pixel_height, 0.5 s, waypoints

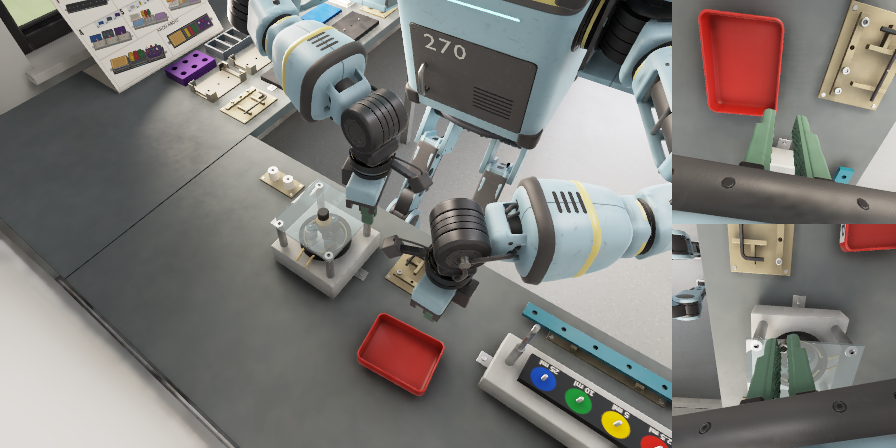R 39 610 478, 0 100 0, -36 0 -93, 9. L 141 661 319, 0 100 0, 61 0 79, 19. Base. Camera 781, -3 80 60, 100 3 0

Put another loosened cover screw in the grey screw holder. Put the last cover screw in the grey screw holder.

R407252106499528500491 L427329172500500500500 B500500500
